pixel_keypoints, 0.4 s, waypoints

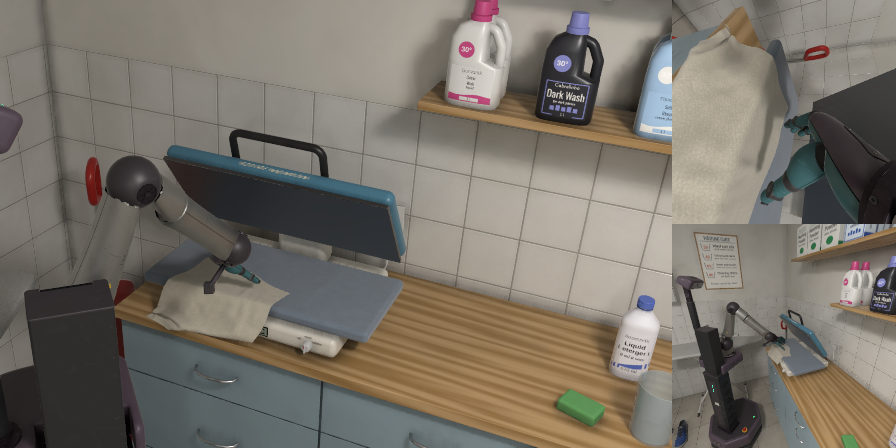R -243 118 1952, 38 44 81, -76 -35 54, 96, tips 15 -12 123, 21 106 124, 4 106 125, -12 107 121, -28 104 102. Camera 1134, 5 -89 -45

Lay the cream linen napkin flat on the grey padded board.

R378556503418598503386571502t500499500i500500500m499500500r500500500l500500500
